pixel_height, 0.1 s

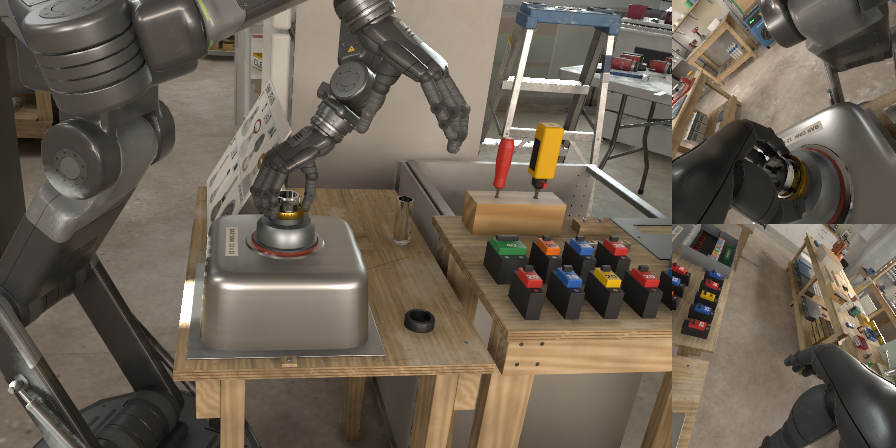R 107 232 814, -1 100 0, 95 1 -30, 96, tips 15 -12 123, 21 106 124, 4 106 125, -13 107 122, -28 104 102. L -52 433 1031, 0 100 -2, 94 1 33, 51, tips 15 -13 124, 21 -78 125, 4 -79 126, -13 -74 122, -28 -76 109. Base. Camera 623, 3 41 91, 100 -7 0

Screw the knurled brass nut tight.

R407131391 L285204190500562500485t500485498i500507499m500505499r500500500l500499500
